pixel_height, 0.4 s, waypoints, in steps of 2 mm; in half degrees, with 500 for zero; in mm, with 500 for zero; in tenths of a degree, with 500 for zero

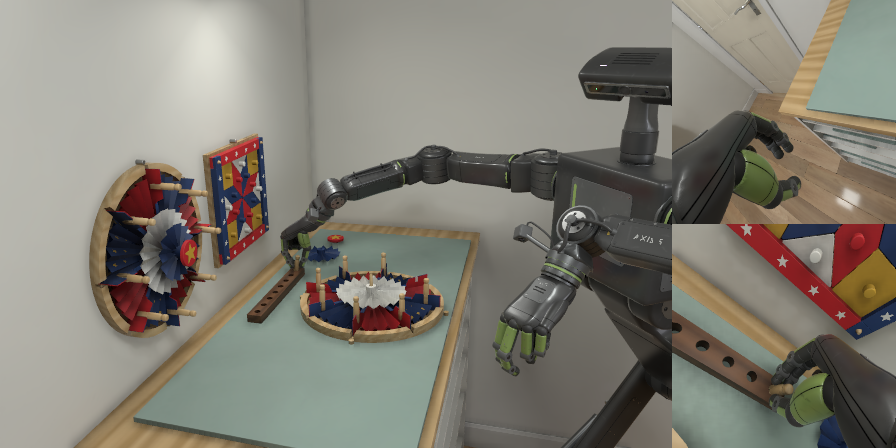R -126 607 1480, 0 100 0, -96 0 29, 8, tips 15 32 124, 24 56 125, 7 54 126, -10 40 66, -21 39 60. L 273 504 801, -1 100 -1, 84 1 54, 30, tips 15 -24 124, 24 -69 126, 6 -69 125, -10 -40 66, -22 -39 59. Base. Camera 1511, -1 32 95, 100 3 0

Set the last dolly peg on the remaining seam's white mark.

R295257459500500500492t501513497i499493498m499497498r500500495l501500497 L520359503500500500501t500500500m500500500r500500499l501500500 B500500500
